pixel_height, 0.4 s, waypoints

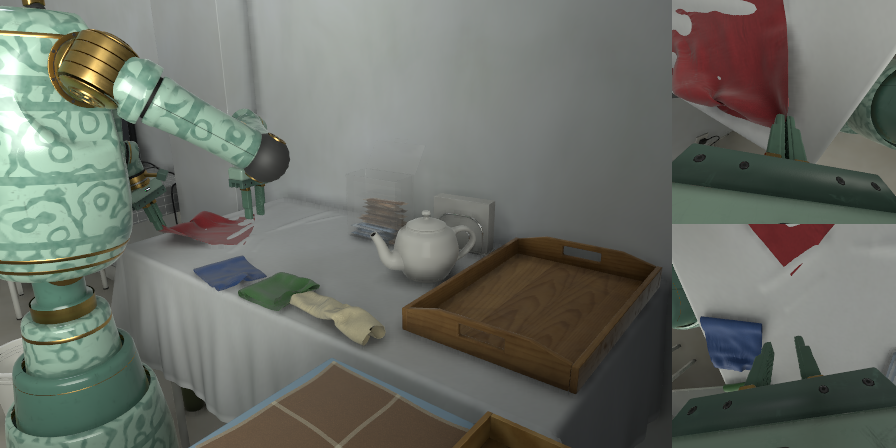R -220 382 1287, -1 100 -1, 59 1 81, 30. L -503 440 1400, 28 95 10, -44 22 -87, 2. Base. Camera 495, -1 31 95, 100 5 0

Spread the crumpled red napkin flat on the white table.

R245218080501471499500 L159224055500500500499 B500500500
